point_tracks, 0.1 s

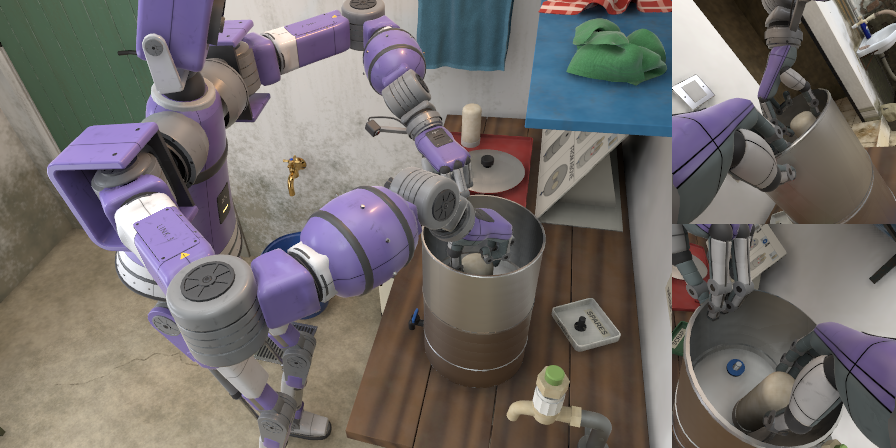R 223 62 860, 13 74 66, 89 -38 25, 46, tips 16 15 124, 24 75 126, 6 76 125, -10 40 66. L 202 -30 947, 28 91 30, -31 -21 93, 0, tips 15 -40 124, 24 -52 125, 6 -53 125, -10 -43 55. Base. Camera 921, -12 -74 -66
0: (479.6, 204.7, 0.781)
1: (458.5, 270.6, 0.852)
2: (492.7, 254.2, 0.869)
3: (0.016, 0.015, 0.124)
4: (0.024, 0.075, 0.126)
5: (0.006, 0.076, 0.125)
6: (-0.010, 0.040, 0.066)
10: (435.3, 139.9, 0.911)
11: (447.8, 204.7, 0.957)
12: (453.7, 206.8, 0.938)
13: (0.015, -0.040, 0.124)
14: (0.024, -0.052, 0.125)
15: (0.006, -0.053, 0.125)
16: (-0.010, -0.043, 0.055)
base: (0.000, 0.000, 0.000)

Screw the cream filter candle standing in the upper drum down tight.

0: (478.5, 205.2, 0.782)
1: (460.0, 265.8, 0.860)
2: (489.5, 259.9, 0.862)
3: (0.020, 0.059, 0.109)
4: (0.022, 0.055, 0.121)
5: (0.005, 0.057, 0.118)
6: (-0.010, 0.040, 0.063)
10: (435.0, 139.5, 0.911)
11: (447.8, 204.4, 0.956)
12: (453.6, 206.4, 0.938)
13: (0.017, -0.058, 0.116)
14: (0.021, -0.043, 0.122)
15: (0.005, -0.045, 0.120)
